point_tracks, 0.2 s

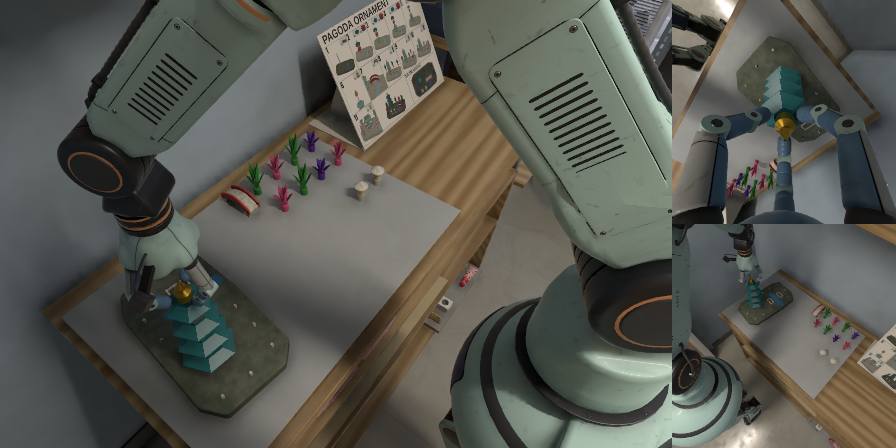R -211 91 625, 1 66 75, -90 -33 29, 36, tips 0 -26 146, 22 13 146, -23 14 146. Base. Camera 1516, 0 -66 -75
0: (154.8, 233.7, 0.535)
1: (198.0, 297.3, 0.617)
2: (165.3, 282.1, 0.633)
3: (0.000, -0.026, 0.146)
4: (0.022, 0.013, 0.146)
5: (-0.023, 0.014, 0.146)
base: (0.000, 0.000, 0.000)

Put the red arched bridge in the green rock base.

0: (150.3, 224.2, 0.522)
1: (195.0, 290.4, 0.604)
2: (161.8, 275.1, 0.621)
3: (0.000, -0.027, 0.145)
4: (0.022, 0.013, 0.147)
5: (-0.022, 0.014, 0.146)
